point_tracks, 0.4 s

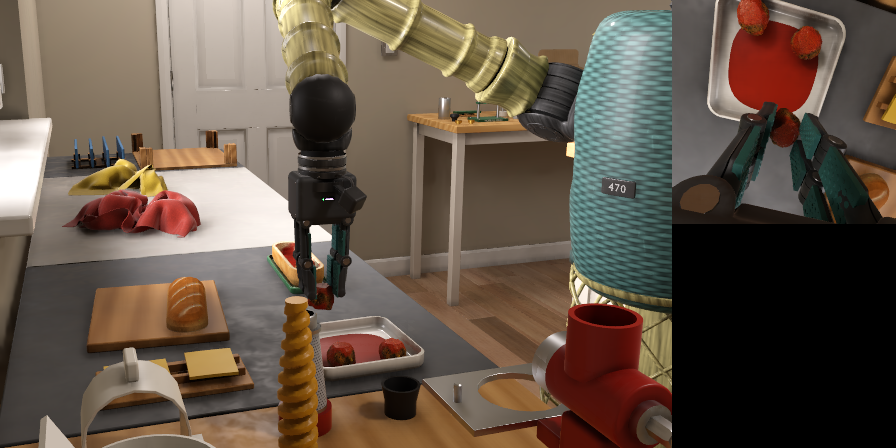R -19 76 1057, -1 97 24, -96 6 -29, 26. Base. Camera 420, 0 -97 -24
0: (321.0, 192.0, 1.028)
1: (337.1, 277.7, 1.063)
2: (304.1, 280.6, 1.050)
base: (0.000, 0.000, 0.000)

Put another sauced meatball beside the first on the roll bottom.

0: (315.5, 178.7, 1.086)
1: (330.6, 260.3, 1.122)
2: (299.7, 262.7, 1.109)
